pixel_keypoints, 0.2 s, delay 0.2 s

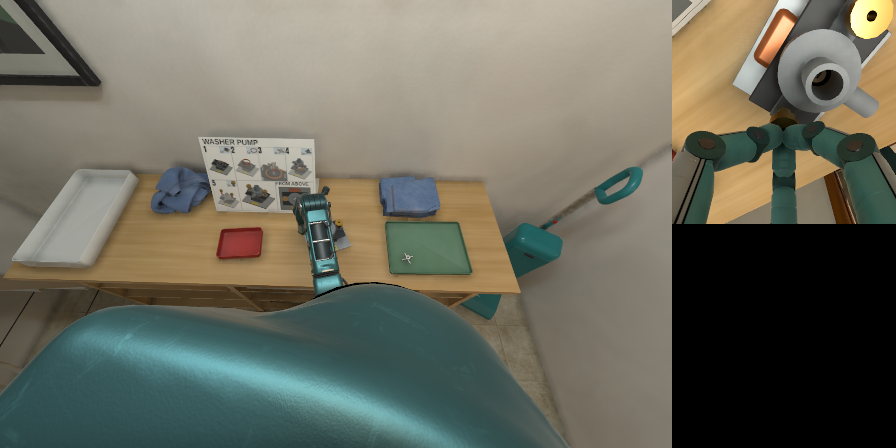R -87 14 873, 0 50 87, 40 79 -46, 1, tips 0 -10 151, 7 4 150, -7 4 150. Base. Camera 885, 0 -50 -87

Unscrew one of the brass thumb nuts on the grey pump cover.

R471480515471504513479511512t500496502i505503502m495503503 B500500500
